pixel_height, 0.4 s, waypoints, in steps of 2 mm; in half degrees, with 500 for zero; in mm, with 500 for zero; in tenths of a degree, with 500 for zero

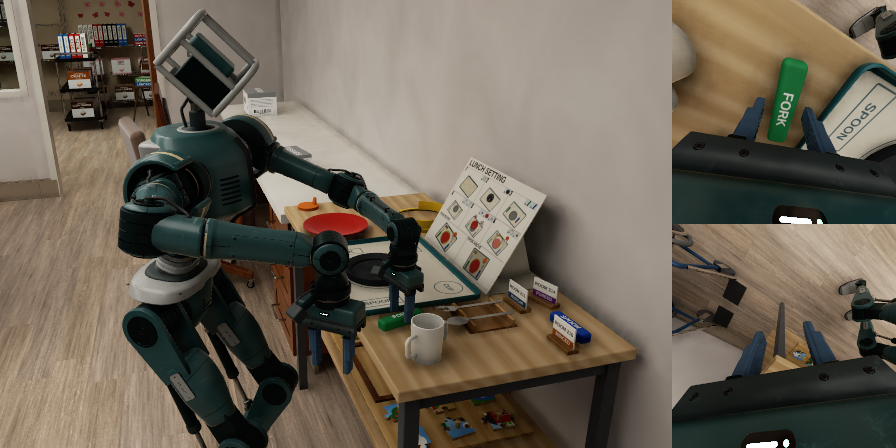R -15 610 938, 0 100 0, -89 0 45, 50. L 148 727 1330, 0 100 0, -48 0 88, 50. Base. Camera 1562, 0 35 94, 100 1 0

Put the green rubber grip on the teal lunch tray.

R331361476 L400317408500502500500 B500500500
